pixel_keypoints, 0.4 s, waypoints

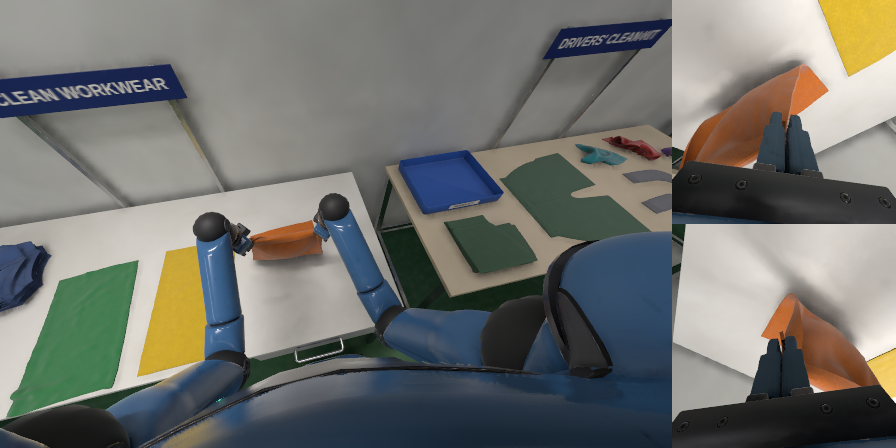R -34 27 799, -13 30 95, -54 78 -32, 6. L -291 71 769, 0 28 96, -82 -55 16, 8. Base. Head -12 55. Camera 1751, 0 -57 -82

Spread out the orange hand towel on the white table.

R496533510495538510489551506 L400560510410561510419570507 B500500500
